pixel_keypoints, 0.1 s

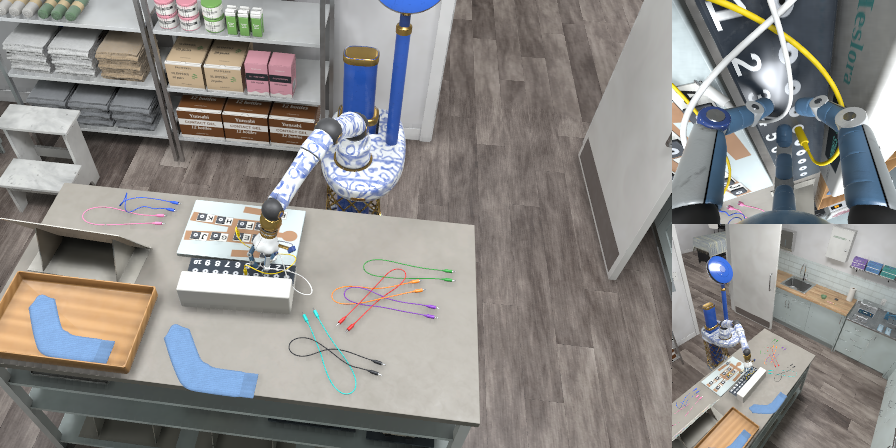R -258 149 2123, -21 78 59, -67 33 -67, 26, tips 0 -21 147, 18 11 146, -18 11 146. Base. Camera 1796, 1 -65 -76

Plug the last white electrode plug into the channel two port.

R431524501430560500422565503t500500499i500500500m501500500 B500500500
